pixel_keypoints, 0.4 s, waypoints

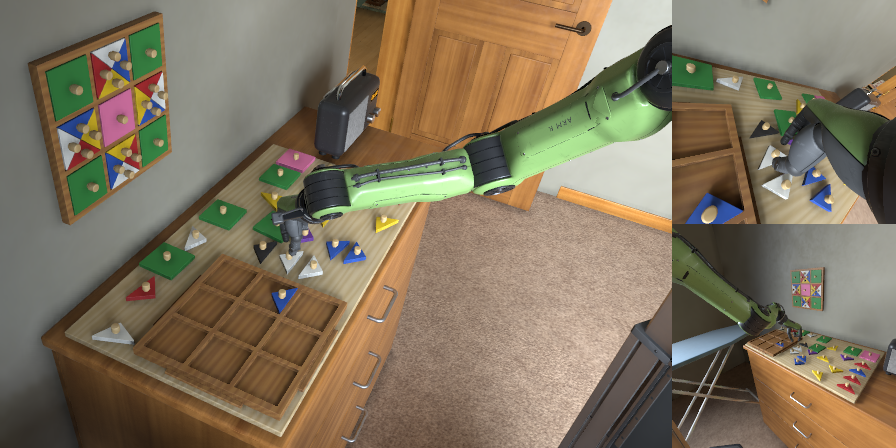R -90 36 1124, -11 76 64, -38 -63 68, 13, tips 15 28 124, 15 66 126, 6 44 74, -10 40 66. Base. Camera 802, 11 -78 -61

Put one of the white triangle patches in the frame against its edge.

R459445512457528510452508514t500500500i500500500m500500500r500500500 B500500500
